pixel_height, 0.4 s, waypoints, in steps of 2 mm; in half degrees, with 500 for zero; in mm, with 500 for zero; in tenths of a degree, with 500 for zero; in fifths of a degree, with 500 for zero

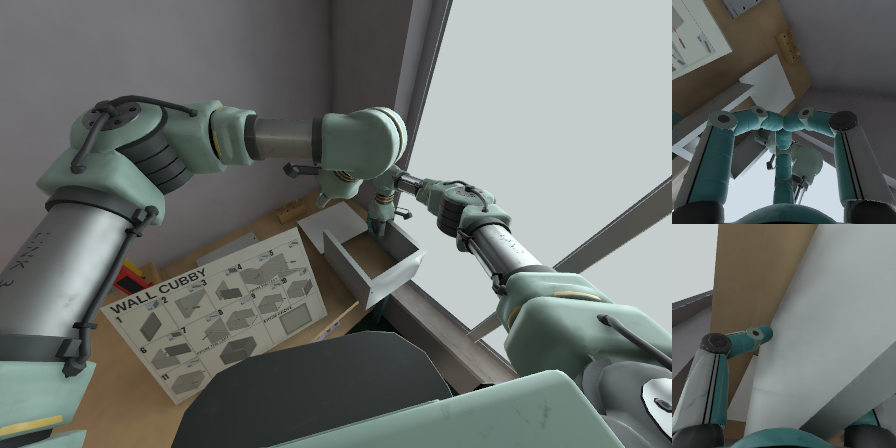R 159 636 554, 0 100 -9, -86 -4 -51, 15, tips 0 -23 146, 10 9 143, -5 9 146. L -22 319 412, -28 76 59, -52 -63 57, 0, tips 0 6 133, 7 -5 133, -7 -5 132. Base. Head -12 47. Camera 1498, 0 73 68, 100 0 0

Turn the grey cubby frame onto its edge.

R377232430500500500538t500490501i518508503m474508501 L326187590500500500500t500498498i496503498m502502498 B500500500
